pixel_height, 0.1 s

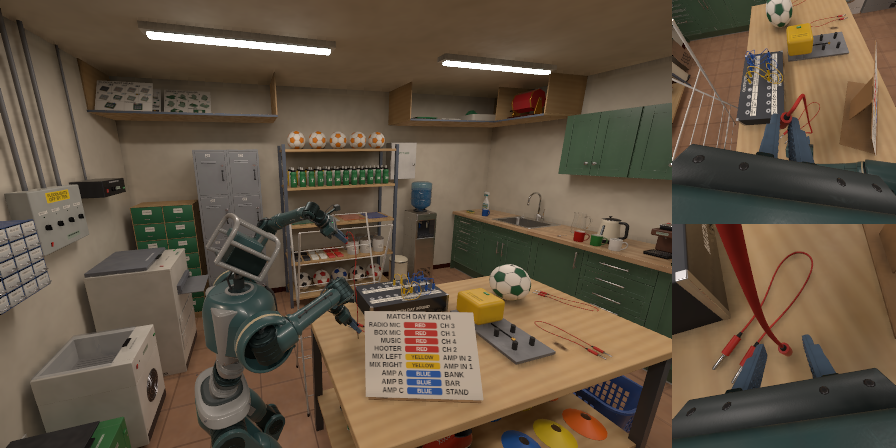R 93 806 1199, 67 74 1, 14 -11 -98, 50. L 33 365 1217, 68 68 27, 8 29 -95, 13. Base. Camera 862, 0 23 97, 100 1 0

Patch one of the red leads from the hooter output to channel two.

R358327053500500500500 L343238498500500500488 B500500500
